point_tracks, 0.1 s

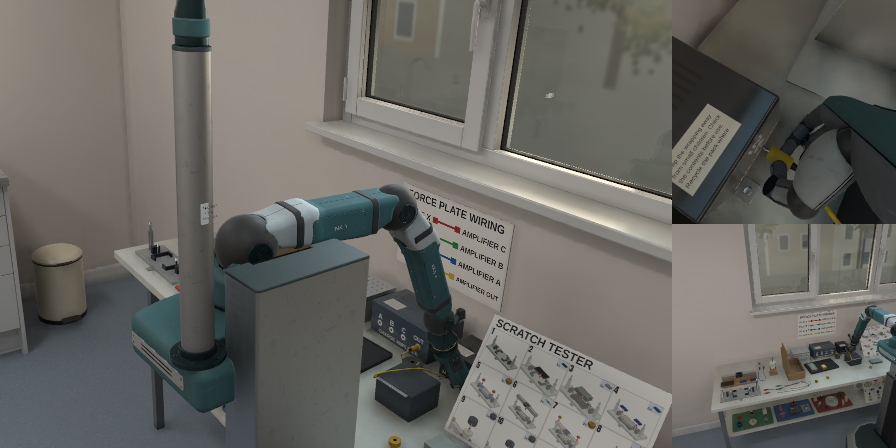R 297 401 1747, -11 44 89, 53 78 -32, 3, tips 19 34 106, 18 58 108, 6 45 63. Base. Camera 1012, 6 -93 -36
0: (461.1, 364.6, 1.641)
1: (445.6, 372.4, 1.751)
2: (450.7, 379.8, 1.744)
3: (0.019, 0.034, 0.106)
4: (0.018, 0.058, 0.108)
5: (0.006, 0.045, 0.063)
base: (0.000, 0.000, 0.000)

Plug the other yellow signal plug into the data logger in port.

0: (462.4, 364.3, 1.643)
1: (447.2, 372.4, 1.753)
2: (451.6, 378.9, 1.747)
3: (0.019, 0.038, 0.104)
4: (0.018, 0.054, 0.106)
5: (0.006, 0.044, 0.063)
